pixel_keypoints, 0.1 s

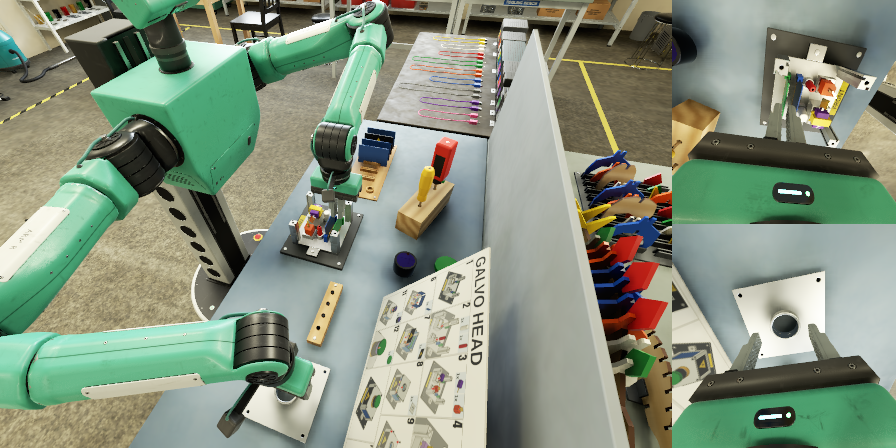R -91 298 565, 3 65 76, -94 -23 24, 70. L 4 -30 773, 3 65 76, -94 -24 24, 8. Base. Camera 666, -3 -66 -75

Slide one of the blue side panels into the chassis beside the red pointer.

R438708500 L502414503496466505509472501 B500500500
